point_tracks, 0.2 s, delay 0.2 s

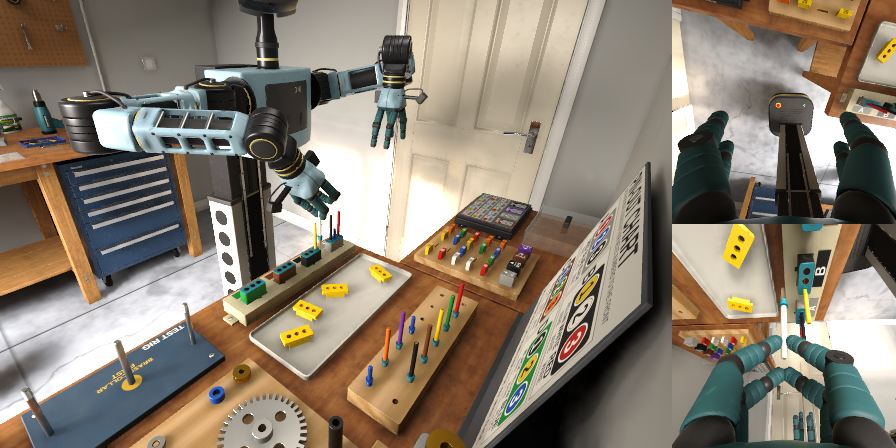R -27 -37 739, 40 51 76, -74 -31 60, 2, tips 19 -9 131, 19 9 131, -19 5 126, -19 -5 125. L 149 -240 959, -2 89 46, -48 39 -78, 112, tips 19 66 131, 19 -66 131, -19 -66 131, -19 66 131. Base. Camera 482, 2 -89 -46
0: (295.3, 171.2, 0.648)
1: (326.2, 207.3, 0.733)
2: (318.9, 204.5, 0.745)
3: (0.019, -0.009, 0.131)
4: (0.019, 0.009, 0.131)
5: (-0.019, 0.005, 0.126)
6: (-0.019, -0.005, 0.125)
10: (392.1, 91.9, 0.904)
11: (379.1, 142.4, 0.908)
12: (396.1, 133.0, 1.011)
13: (0.019, 0.066, 0.131)
14: (0.019, -0.066, 0.131)
15: (-0.019, -0.066, 0.131)
16: (-0.019, 0.066, 0.131)
base: (0.000, 0.000, 0.000)

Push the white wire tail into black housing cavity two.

0: (287.5, 173.4, 0.674)
1: (316.6, 207.1, 0.763)
2: (310.0, 204.7, 0.774)
3: (0.019, -0.001, 0.128)
4: (0.019, -0.004, 0.125)
5: (-0.019, -0.012, 0.114)
6: (-0.019, 0.012, 0.114)
10: (391.8, 91.8, 0.904)
11: (378.9, 142.3, 0.908)
12: (395.9, 133.0, 1.011)
